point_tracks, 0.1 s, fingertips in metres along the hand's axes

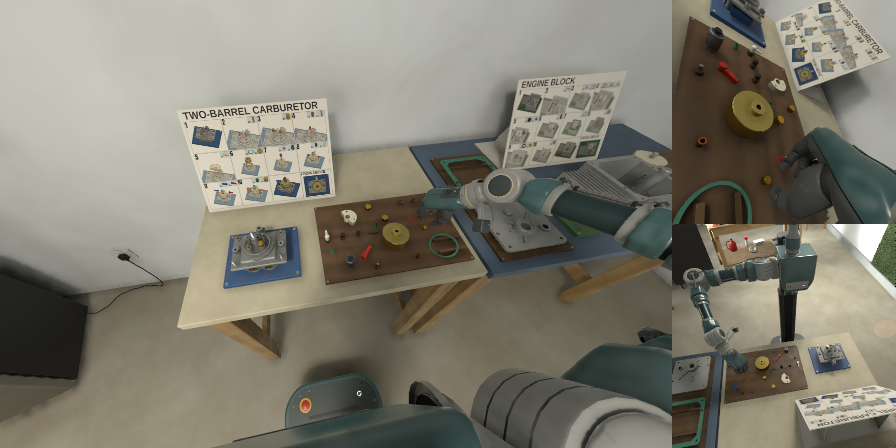R 271 -11 654, 7 50 86, -86 -40 30, 9, tips 15 30 124, 15 65 126, 6 44 74, -9 40 66, -21 39 60. Base. Head -10 52. Camera 553, 0 -61 -79
0: (441.8, 194.0, 0.551)
1: (432.9, 221.2, 0.650)
2: (422.9, 217.2, 0.659)
3 thumb: (0.015, 0.030, 0.124)
4 index: (0.015, 0.065, 0.126)
5 middle: (0.006, 0.044, 0.074)
6 ring: (-0.009, 0.040, 0.066)
7 little: (-0.021, 0.039, 0.060)
base: (0.000, 0.000, 0.000)
head: (-0.175, 0.908)

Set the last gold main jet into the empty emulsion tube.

0: (441.4, 194.7, 0.552)
1: (432.7, 221.7, 0.651)
2: (422.7, 217.7, 0.660)
6 ring: (-0.010, 0.040, 0.065)
7 little: (-0.021, 0.039, 0.059)
